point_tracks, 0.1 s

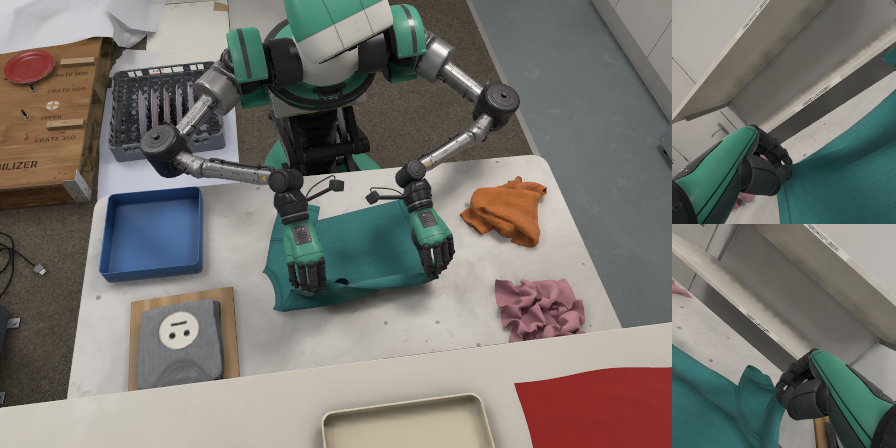R -41 122 1078, 9 80 59, 27 55 -79, 0, tips 15 47 122, 20 58 126, 3 55 125, -12 51 122, -28 53 109. L 210 104 1161, 14 89 43, -25 -39 89, 0, tips 16 -47 122, 21 -59 126, 4 -54 125, -12 -52 122, -28 -53 109. Base. Camera 1093, 2 -53 -85
0: (308.7, 236.0, 1.007)
1: (314.6, 277.6, 1.086)
2: (316.9, 283.6, 1.070)
3: (0.015, 0.047, 0.122)
4: (0.020, 0.058, 0.126)
5: (0.003, 0.055, 0.125)
6: (-0.012, 0.051, 0.122)
7: (-0.028, 0.053, 0.109)
10: (423.6, 221.8, 1.109)
11: (425.2, 266.7, 1.169)
12: (428.8, 270.8, 1.152)
13: (0.016, -0.047, 0.122)
14: (0.021, -0.059, 0.126)
15: (0.004, -0.054, 0.125)
16: (-0.012, -0.052, 0.122)
17: (-0.028, -0.053, 0.109)
base: (0.000, 0.000, 0.000)

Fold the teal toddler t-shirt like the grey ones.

0: (312.5, 246.2, 0.991)
1: (317.8, 286.6, 1.072)
2: (320.2, 293.0, 1.057)
3: (0.019, 0.070, 0.109)
4: (0.020, 0.039, 0.118)
5: (0.004, 0.048, 0.121)
10: (424.3, 223.2, 1.105)
11: (425.6, 267.8, 1.167)
12: (429.2, 272.1, 1.149)
13: (0.019, -0.070, 0.110)
14: (0.020, -0.040, 0.118)
15: (0.005, -0.048, 0.122)
16: (-0.012, -0.051, 0.122)
